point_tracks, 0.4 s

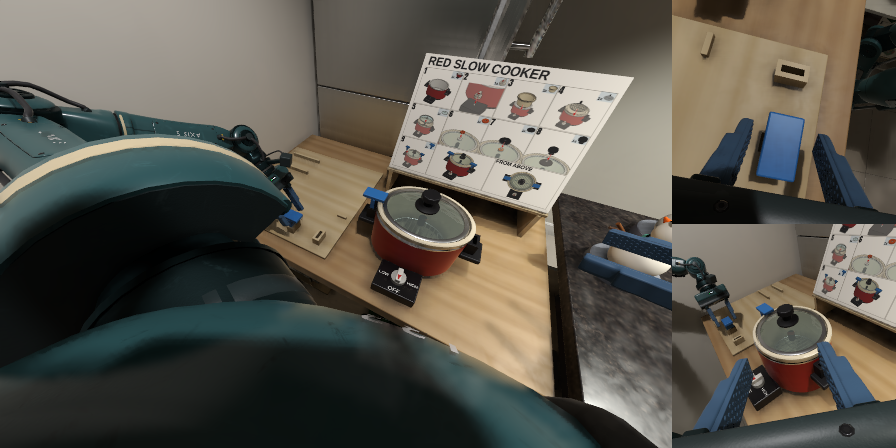R 329 34 270, -51 -39 77, 84 -40 35, 60. L -119 -27 602, 46 76 46, -48 65 -58, 55. Base. Head 50 49. Camera 504, 0 -66 -75
0: (824.8, 325.2, 0.178)
1: (593.0, 266.8, 0.256)
2: (620.6, 237.2, 0.284)
10: (263.5, 174.8, 0.547)
11: (282.1, 222.1, 0.580)
12: (298.9, 204.5, 0.624)
base: (0.000, 0.000, 0.000)
head: (0.876, 0.848)

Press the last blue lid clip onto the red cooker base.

10: (263.9, 176.4, 0.550)
11: (282.4, 223.3, 0.584)
12: (299.0, 205.8, 0.628)
